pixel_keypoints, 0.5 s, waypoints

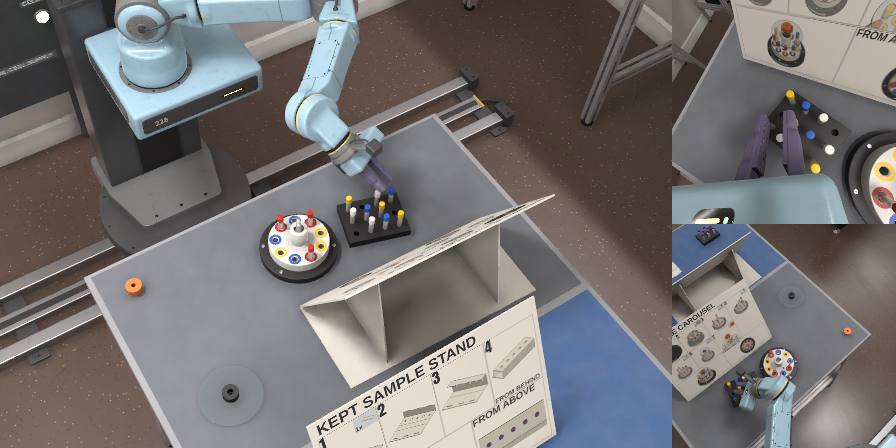R 87 -78 1681, 69 66 31, -46 72 -52, 16. Camera 1445, 3 -57 -82

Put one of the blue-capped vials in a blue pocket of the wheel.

R512375520556428517547448518
